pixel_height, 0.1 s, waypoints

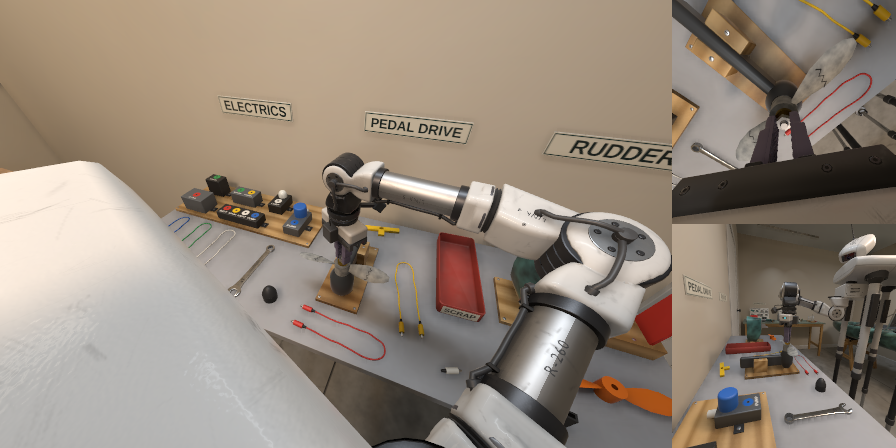R 17 447 409, 1 100 0, 56 -1 -83, 16. Base. Camera 602, 0 64 77, 100 0 0

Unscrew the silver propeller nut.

R342255155500469500496 B500500500
